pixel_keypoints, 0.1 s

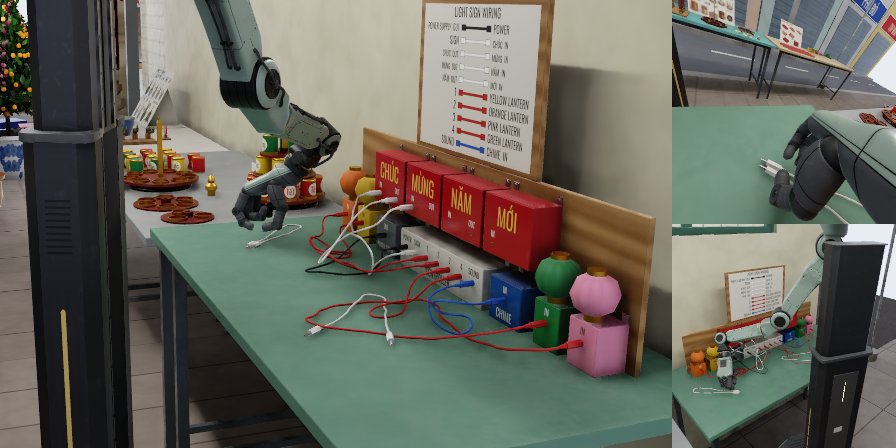R -179 18 2101, -11 99 1, -92 -11 36, 9, tips 22 36 129, 23 76 131, 8 52 89, -13 48 79. Base. Camera 546, 2 -97 -23

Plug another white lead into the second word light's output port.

R423444489425523488411521489t500500500i500500500m500500500r500500500 B500500500
